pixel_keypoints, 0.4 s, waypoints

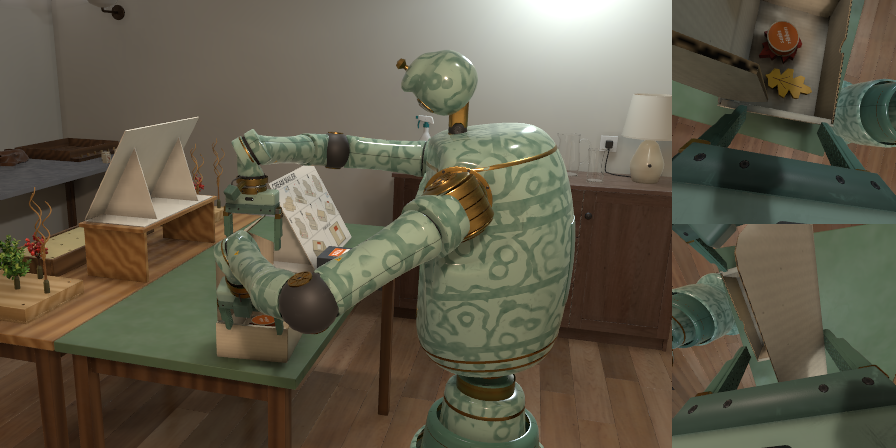R -184 42 1491, -1 97 26, -98 -6 17, 100. L -171 212 1392, 6 74 67, 98 8 -18, 99. Base. Camera 646, 2 -97 -25

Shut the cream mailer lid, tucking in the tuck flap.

R443463496468543496420538495 L409599504447662501390653503 B500500500
